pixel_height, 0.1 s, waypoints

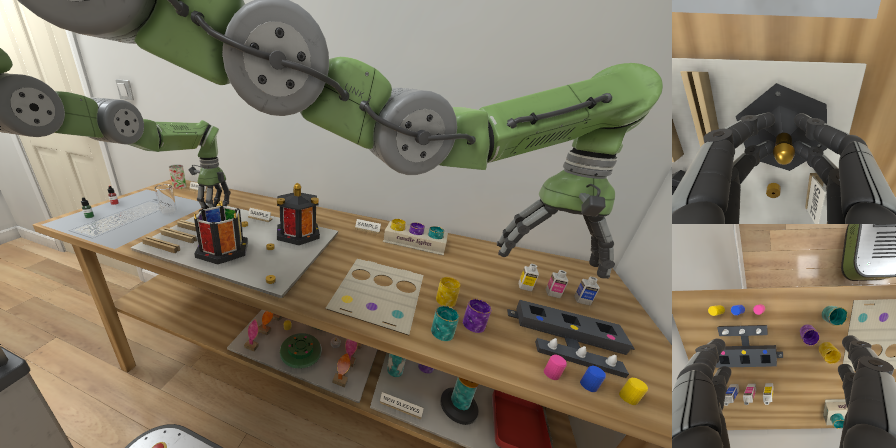R 390 267 453, 0 100 0, -93 0 37, 126, tips 18 -74 147, 18 74 147, -18 74 147, -18 -74 147. L -414 445 1003, 0 100 0, 37 0 93, 21, tips 19 19 146, 18 -18 147, -18 -18 147, -18 19 147. Base. Camera 499, 2 44 90, 100 -4 0

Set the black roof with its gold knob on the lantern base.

R549254232500500500500 L215206055500500500491t500497499i500506498m500506498r500494498 B500500500
